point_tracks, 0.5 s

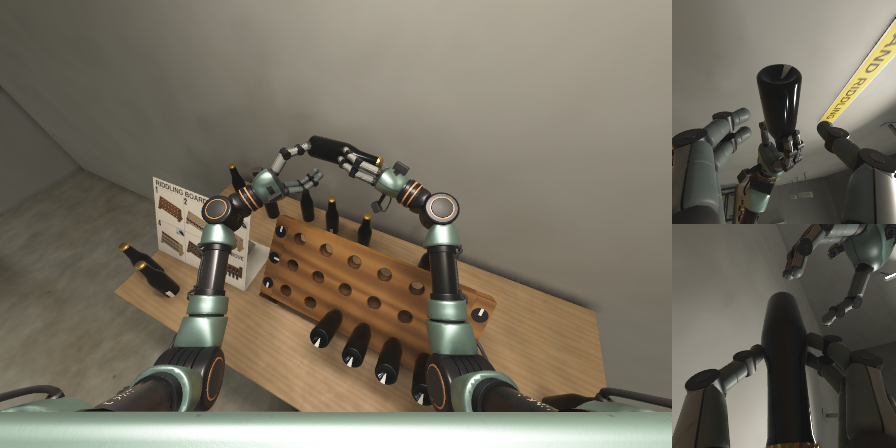R 38 -162 597, -76 -59 27, -52 31 -79, 40, tips 0 -29 145, 12 31 146, -12 26 146. L -62 -148 607, 82 -55 15, -18 -50 -85, 74, tips 0 46 145, 12 -45 147, -12 -45 147. Base. Head 0 52. Camera 862, 0 -62 -79
0: (392.7, 182.2, 0.565)
1: (356.7, 153.4, 0.621)
2: (344.7, 155.8, 0.573)
3: (0.000, -0.029, 0.145)
4: (0.012, 0.031, 0.146)
5: (-0.012, 0.026, 0.146)
10: (266.3, 187.5, 0.588)
11: (304.0, 146.5, 0.567)
12: (314.2, 174.3, 0.646)
13: (0.000, 0.046, 0.145)
14: (0.012, -0.045, 0.147)
15: (-0.012, -0.045, 0.147)
base: (0.000, 0.000, 0.000)
head: (0.000, 0.900)

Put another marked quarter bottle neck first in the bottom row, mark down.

0: (392.7, 182.3, 0.563)
1: (355.3, 153.4, 0.613)
2: (346.2, 155.2, 0.577)
3: (0.000, 0.003, 0.132)
4: (0.012, 0.002, 0.137)
5: (-0.012, 0.004, 0.139)
10: (266.1, 187.6, 0.587)
11: (303.9, 146.5, 0.566)
12: (314.1, 174.4, 0.645)
base: (0.009, 0.087, 0.071)
head: (-0.002, 0.900)
